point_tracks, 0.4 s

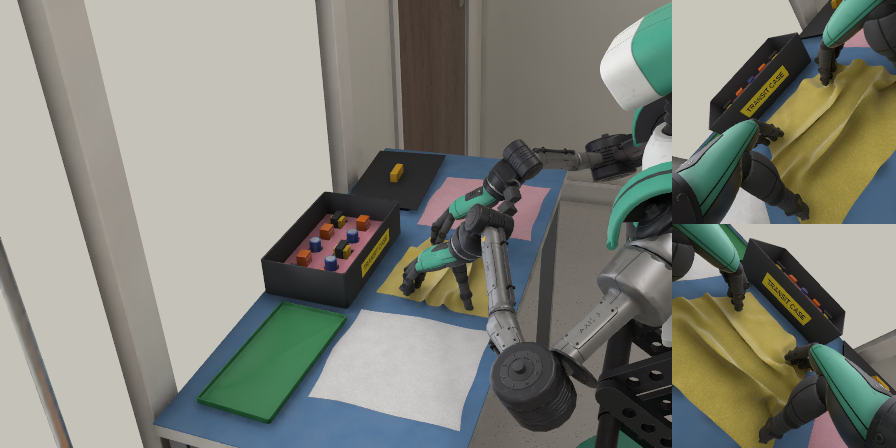R 269 49 1577, 6 87 48, -98 -4 20, 96, tips 15 -12 123, 21 106 124, 4 108 125, -13 107 122, -28 104 102. L 199 133 1440, 7 86 50, 77 27 -57, 96, tips 15 13 123, 21 -105 124, 4 -107 125, -12 -106 122, -28 -104 103. Base. Camera 849, -8 -87 -49
0: (466.1, 194.9, 1.519)
1: (493.4, 247.7, 1.566)
2: (436.7, 245.2, 1.589)
3: (0.015, -0.012, 0.123)
4: (0.021, 0.106, 0.124)
5: (0.004, 0.108, 0.125)
6: (-0.013, 0.107, 0.122)
7: (-0.028, 0.104, 0.102)
10: (440.0, 239.0, 1.380)
11: (466.7, 303.2, 1.406)
12: (414.4, 283.4, 1.473)
13: (0.015, 0.013, 0.123)
14: (0.021, -0.105, 0.124)
15: (0.004, -0.107, 0.125)
16: (-0.012, -0.106, 0.122)
17: (-0.028, -0.104, 0.103)
base: (0.000, 0.000, 0.000)

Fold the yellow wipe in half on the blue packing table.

0: (466.2, 196.4, 1.521)
1: (494.1, 248.9, 1.567)
2: (437.4, 246.8, 1.590)
3: (0.015, -0.011, 0.124)
5: (0.005, 0.100, 0.126)
7: (-0.028, 0.104, 0.103)
10: (440.9, 240.1, 1.380)
11: (465.3, 303.4, 1.410)
12: (417.3, 285.2, 1.471)
13: (0.014, 0.005, 0.125)
14: (0.021, -0.104, 0.125)
15: (0.005, -0.102, 0.126)
17: (-0.028, -0.103, 0.103)
